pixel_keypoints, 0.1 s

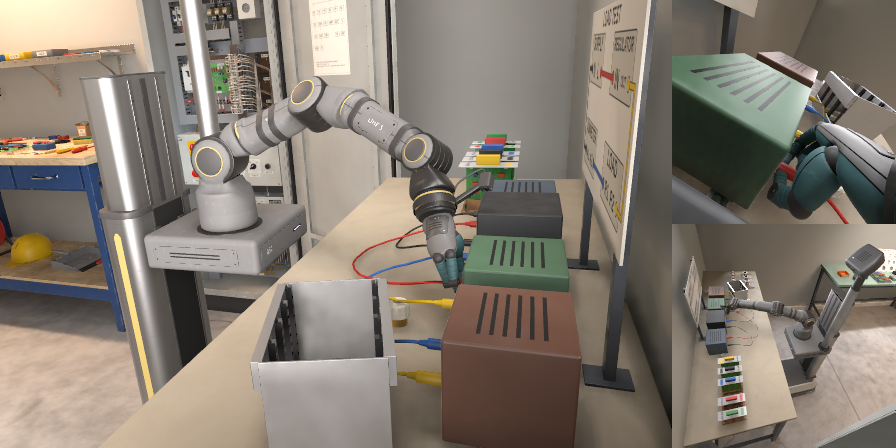R 183 96 741, 38 91 15, -39 31 -86, 2, tips 13 28 89, 16 46 91, 5 38 53. Base. Camera 372, -7 -95 -31

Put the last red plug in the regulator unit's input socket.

R595484502625594500623601505t505522486i505479482m500500500 B500500500
